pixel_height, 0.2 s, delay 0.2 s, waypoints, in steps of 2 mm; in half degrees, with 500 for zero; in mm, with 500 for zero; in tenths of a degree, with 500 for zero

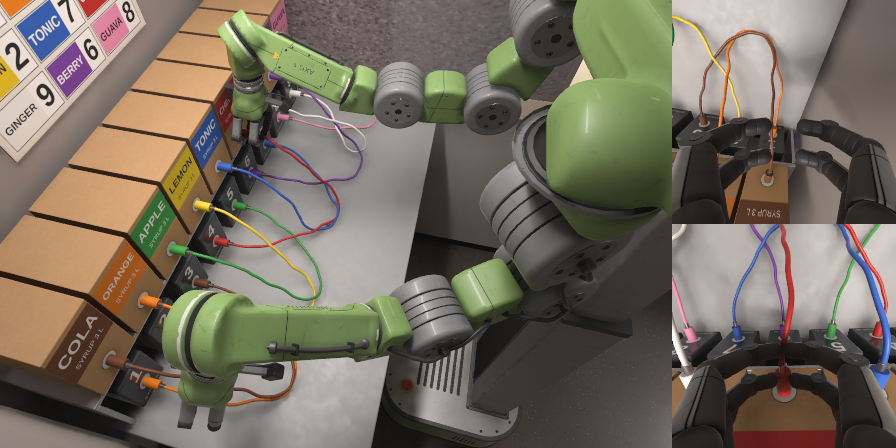R -215 677 709, -12 99 4, -27 0 -96, 0, tips 18 -9 130, 18 7 130, -18 13 130, -18 -15 131. L -213 640 152, -29 96 3, -8 0 -100, 24, tips 18 20 131, 18 -20 131, -18 -21 130, -18 20 131. Base. Camera 1721, -3 83 56, 100 4 0

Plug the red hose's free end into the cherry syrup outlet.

R271131535501500501528t500488501i500514501m500508501r500495500 L210384541500500500500t500501500i500500500m500499500r500500500 B500500500
